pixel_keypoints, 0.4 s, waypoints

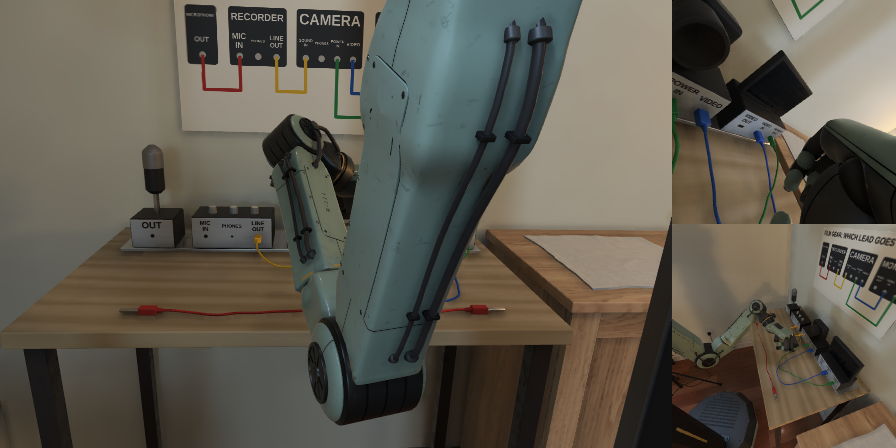R 96 23 834, 39 86 31, 65 -50 56, 13, tips 22 34 129, 23 79 131, 8 53 89, -13 48 79. Base. Camera 1163, 3 -95 -30

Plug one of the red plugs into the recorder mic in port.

R568461447607552428610536439t499500500i500500500m500500500r500500500
